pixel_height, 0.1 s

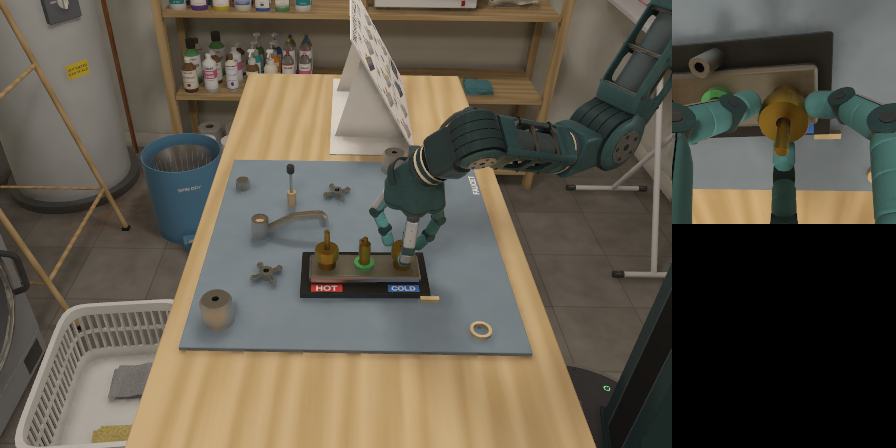R 114 605 753, -7 100 6, 81 9 -57, 38, tips 0 -28 152, 23 13 151, -23 14 152. Base. Camera 680, 0 60 80, 100 -1 0

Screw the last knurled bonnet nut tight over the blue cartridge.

R403246074499446499499t500501500i499499500m501500500
